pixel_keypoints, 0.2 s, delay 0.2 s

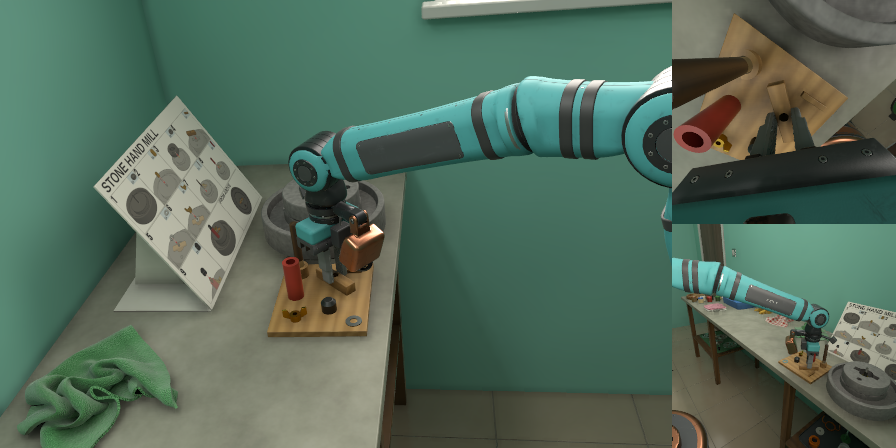R -2 88 1220, 10 85 51, 76 -40 51, 21. Camera 736, -10 -85 -51

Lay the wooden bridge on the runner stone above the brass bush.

R488458496490548501499541491
